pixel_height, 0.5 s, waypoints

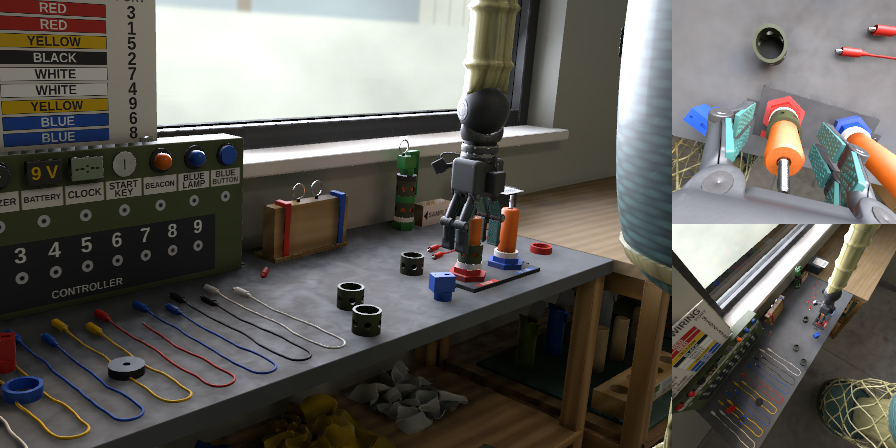R 257 345 1296, 0 100 0, 73 0 68, 80. Base. Camera 423, 1 24 97, 100 -5 0

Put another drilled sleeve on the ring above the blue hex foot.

R464192166500500500500 B500500500
